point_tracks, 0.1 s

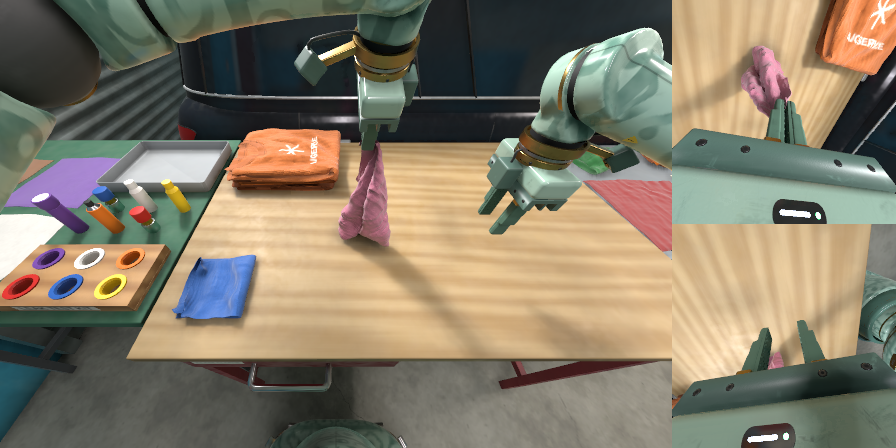R 276 -11 394, 0 66 75, -1 75 -66, 36. L 53 -139 373, 0 38 92, 0 -92 38, 3. Base. Head 0 49. Camera 1251, 0 -66 -75
0: (538.3, 156.8, 0.304)
1: (484.7, 205.8, 0.413)
2: (499.3, 229.2, 0.376)
10: (380.1, 64.7, 0.262)
11: (366.6, 134.0, 0.377)
12: (367.3, 144.7, 0.369)
base: (0.000, 0.000, 0.000)
head: (0.000, 0.850)

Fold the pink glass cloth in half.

0: (538.3, 157.0, 0.304)
1: (484.8, 205.8, 0.413)
2: (499.3, 229.3, 0.376)
10: (380.6, 88.9, 0.265)
11: (367.1, 152.5, 0.379)
12: (368.0, 164.3, 0.369)
head: (0.000, 0.848)
